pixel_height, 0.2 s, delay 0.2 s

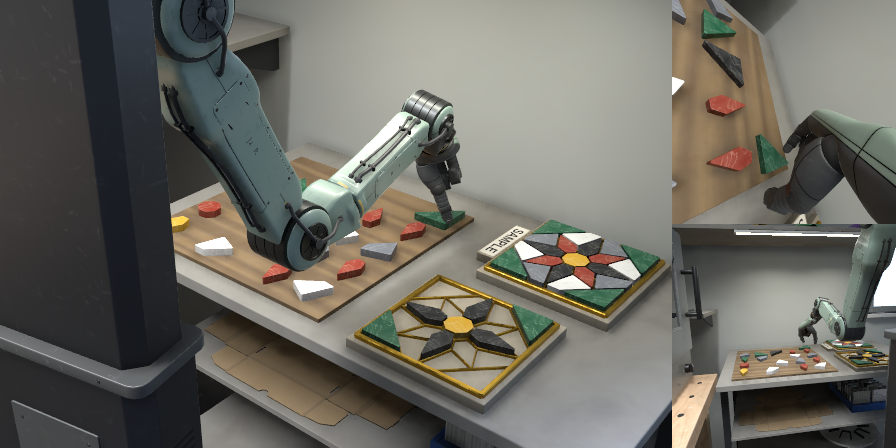R 209 757 1507, 33 94 0, -2 1 100, 43, tips 20 13 149, 20 98 150, 8 53 90, -13 48 80. Base. Camera 821, 0 47 88, 100 -1 0

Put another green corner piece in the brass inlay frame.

R440203052502493498501t500500500i500500500m500500499r500500500
